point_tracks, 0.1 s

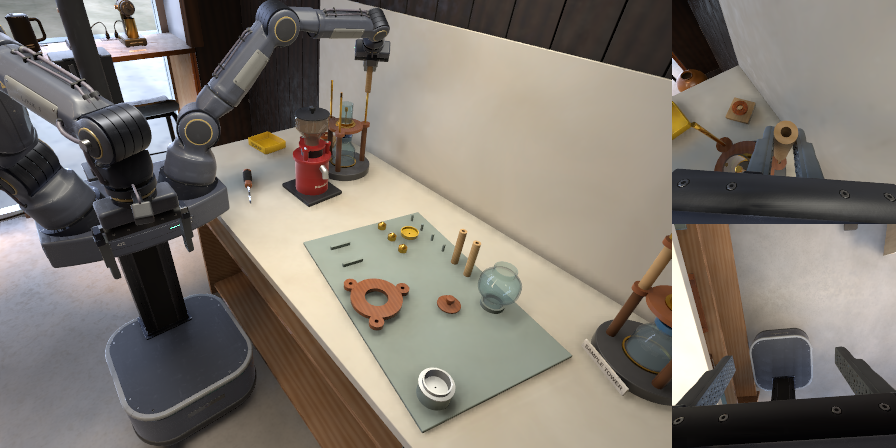R -310 55 679, -4 80 60, -80 33 -50, 110. L 118 -545 1389, 1 16 99, 100 7 -2, 20. Base. Camera 781, 4 -80 -60
0: (134.0, 196.1, 0.607)
1: (189.8, 241.7, 0.712)
2: (111.0, 270.5, 0.647)
10: (371.7, 45.2, 1.271)
11: (374.7, 66.3, 1.389)
12: (363.3, 65.7, 1.390)
base: (0.000, 0.000, 0.000)

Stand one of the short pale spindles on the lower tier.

0: (134.1, 196.1, 0.607)
1: (189.9, 241.7, 0.712)
2: (111.1, 270.5, 0.647)
10: (371.5, 47.7, 1.275)
11: (371.8, 68.4, 1.394)
12: (366.0, 68.1, 1.394)
